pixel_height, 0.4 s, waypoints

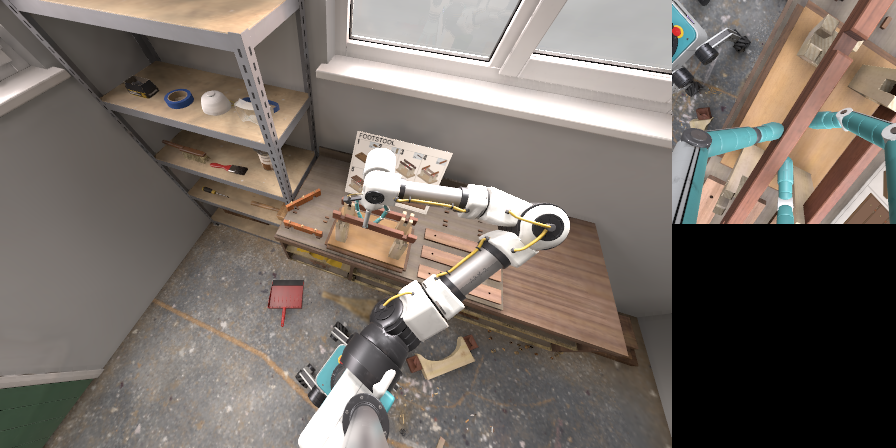R 116 723 414, 0 100 -1, 33 1 94, 32, tips 0 -7 200, 25 16 199, -25 16 199. Base. Head -50 60. Camera 950, 0 87 50, 100 0 0

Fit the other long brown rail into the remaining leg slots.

R365225209499500498485t500513495i498492499m501493499 B500500500
